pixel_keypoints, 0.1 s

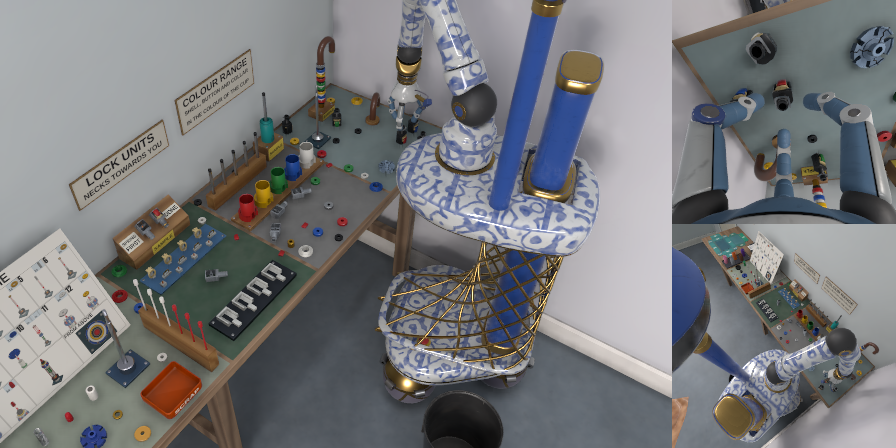R 213 -329 2102, 0 69 72, -98 14 -14, 51, tips 0 -34 147, 29 17 147, -29 17 147. Base. Camera 1376, 0 -69 -72

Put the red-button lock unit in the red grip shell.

R569298503574344503556347503t500506500i495497500m505497500 B500500500
